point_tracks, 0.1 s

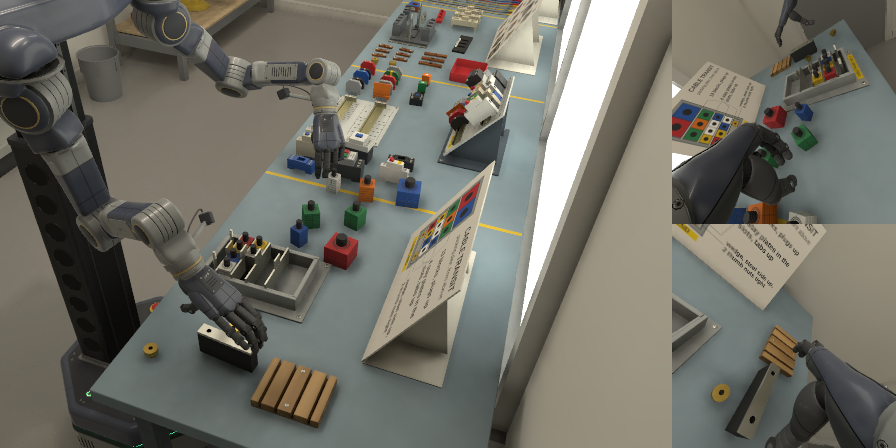R -210 195 1108, -9 82 57, 91 30 -29, 96, tips 15 -36 106, 21 130 107, 4 130 108, -12 131 105, -31 124 85. L -39 -138 1506, -4 78 62, -14 -62 77, 21, tips 15 -29 124, 24 -65 126, 7 -64 125, -10 -40 66, -21 -39 60. Base. Camera 960, 5 -77 -63
0: (220.6, 278.5, 1.040)
1: (195.7, 317.1, 1.125)
2: (249.1, 338.8, 1.092)
3: (0.015, -0.036, 0.106)
4: (0.021, 0.130, 0.107)
5: (0.004, 0.130, 0.108)
6: (-0.012, 0.131, 0.105)
7: (-0.031, 0.124, 0.085)
10: (321.0, 126.6, 1.432)
11: (318.7, 164.1, 1.522)
12: (320.6, 173.0, 1.491)
13: (0.015, -0.029, 0.124)
14: (0.024, -0.065, 0.126)
15: (0.007, -0.064, 0.125)
16: (-0.010, -0.040, 0.066)
17: (-0.021, -0.039, 0.060)
base: (0.000, 0.000, 0.000)

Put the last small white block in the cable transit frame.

0: (220.6, 278.5, 1.040)
1: (195.7, 317.1, 1.125)
2: (249.1, 338.9, 1.092)
3: (0.015, -0.036, 0.107)
4: (0.021, 0.129, 0.107)
7: (-0.031, 0.124, 0.084)
10: (331.8, 118.4, 1.466)
11: (329.9, 155.1, 1.558)
12: (330.2, 163.9, 1.526)
13: (0.015, -0.028, 0.124)
16: (-0.010, -0.040, 0.065)
